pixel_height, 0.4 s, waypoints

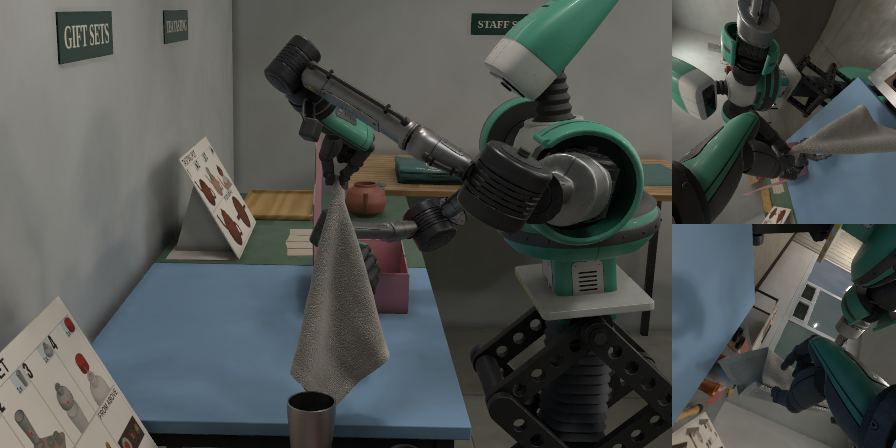R 21 483 1483, -34 26 -90, 93 -1 -36, 17, tips 15 25 124, 15 69 125, 6 44 74, -10 40 66, -22 39 60. L 7 253 1354, -20 82 54, -97 -9 -23, 0, tips 16 -37 125, 17 -53 126, 6 -44 66, -10 -42 59, -21 -41 53. Base. Camera 644, 0 23 97, 100 -2 0

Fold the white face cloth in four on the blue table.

R339297160500500500496t500503500i500497500m500499500r500500499l500500500 L337177391t499489497i502509497m500500500r500500500l500499499 B500500500
